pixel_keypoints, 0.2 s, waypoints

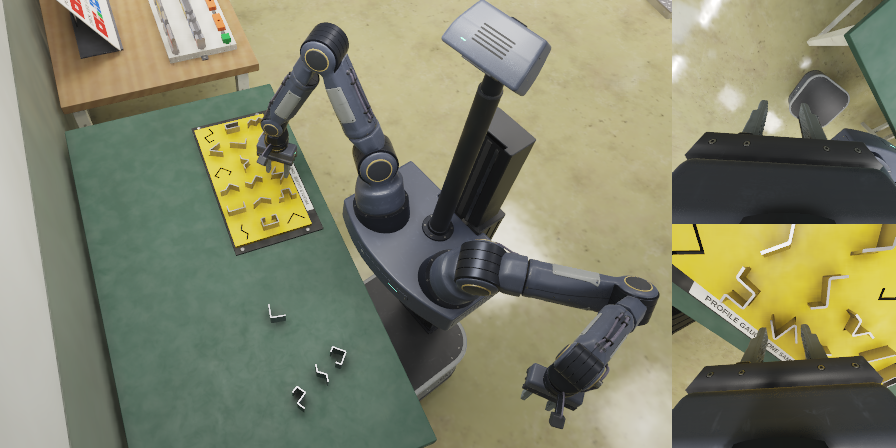R -178 -163 1769, -6 54 84, -95 -30 13, 48. L 447 389 1281, -6 54 84, -91 -38 18, 45. Base. Camera 1457, 6 -54 -84

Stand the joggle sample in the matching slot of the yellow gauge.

R438385480444426483434422480 L719735500685750500713770500 B500500500
